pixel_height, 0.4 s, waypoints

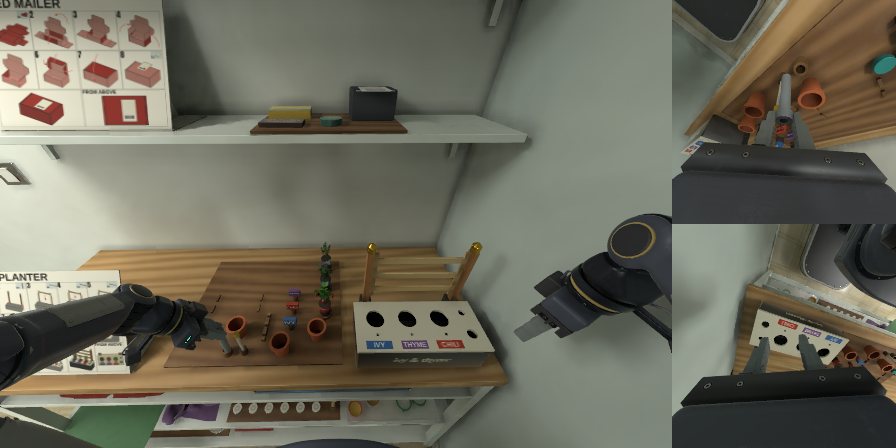R 355 388 219, -7 99 15, -90 0 -44, 41. L -307 567 310, 38 88 28, -68 6 73, 24. Base. Camera 720, 0 59 81, 100 0 0

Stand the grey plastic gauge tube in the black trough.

R532326333 L256328193480519494477
